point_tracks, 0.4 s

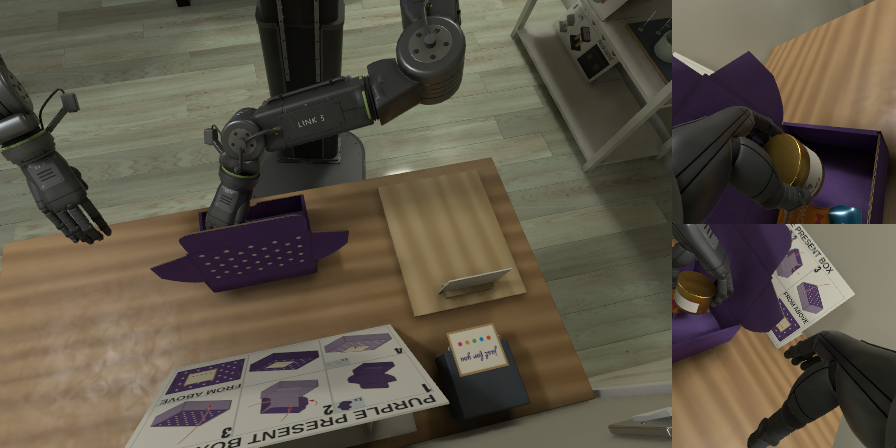R -398 -25 686, -2 41 91, 53 77 -34, 81, tips 13 -10 103, 18 89 104, 3 90 105, -11 90 102, -24 88 86. L -196 5 775, -2 40 91, 46 -81 37, 49, tips 12 -7 105, 18 -68 105, 3 -69 105, -10 -63 102, -23 -65 92. Base. Camera 1636, 2 -41 -91
0: (47.9, 168.8, 0.577)
1: (82.0, 185.0, 0.703)
2: (102.6, 231.8, 0.669)
3: (0.013, -0.010, 0.103)
4: (0.018, 0.089, 0.104)
5: (0.003, 0.090, 0.105)
6: (-0.011, 0.090, 0.102)
7: (-0.024, 0.088, 0.086)
10: (213.1, 195.7, 0.666)
11: (239.3, 210.8, 0.788)
12: (218.7, 241.2, 0.763)
13: (0.012, -0.007, 0.105)
14: (0.018, -0.068, 0.105)
15: (0.003, -0.069, 0.105)
16: (-0.010, -0.063, 0.102)
17: (-0.023, -0.065, 0.092)
base: (0.000, 0.000, 0.000)

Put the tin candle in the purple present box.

0: (48.2, 168.6, 0.577)
1: (82.2, 184.8, 0.703)
2: (102.8, 231.6, 0.669)
10: (200.8, 198.7, 0.663)
11: (226.7, 217.0, 0.782)
12: (209.6, 241.1, 0.762)
13: (0.012, -0.026, 0.103)
14: (0.017, -0.057, 0.104)
15: (0.003, -0.062, 0.104)
16: (-0.011, -0.061, 0.102)
